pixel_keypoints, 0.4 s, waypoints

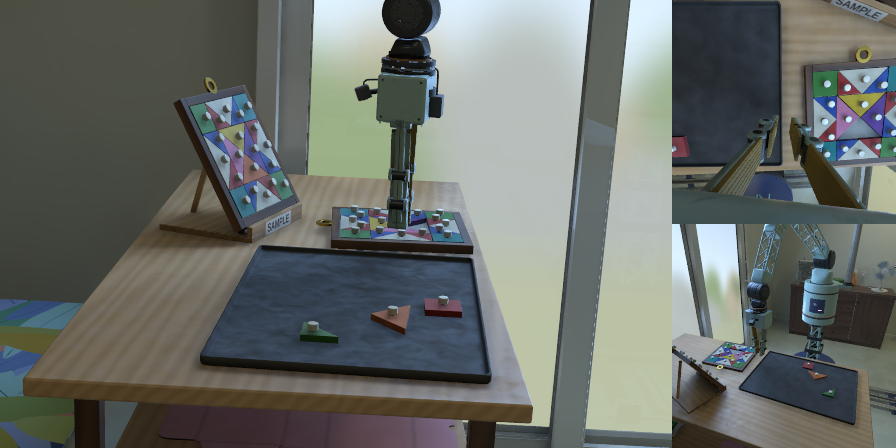R 109 -20 1910, -4 97 26, 22 -24 95, 25. Camera 1293, 4 -97 -25

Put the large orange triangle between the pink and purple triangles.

R564402423558518423562508425
